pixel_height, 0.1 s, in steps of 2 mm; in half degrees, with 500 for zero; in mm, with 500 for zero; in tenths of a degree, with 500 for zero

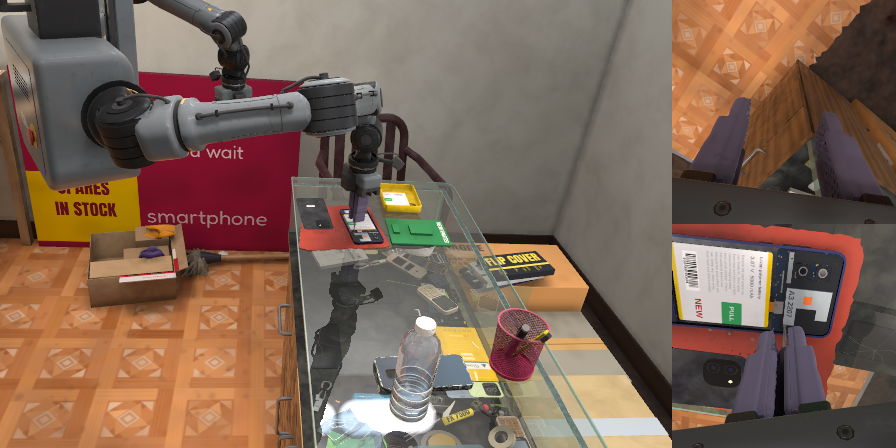R 116 704 1270, 0 100 0, 49 0 -87, 9. L -235 662 1649, 0 100 -1, 83 0 56, 50. Base. Camera 1723, 5 50 87, 100 -9 0

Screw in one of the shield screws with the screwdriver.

R356215509500559500491 L232127531 B500500500
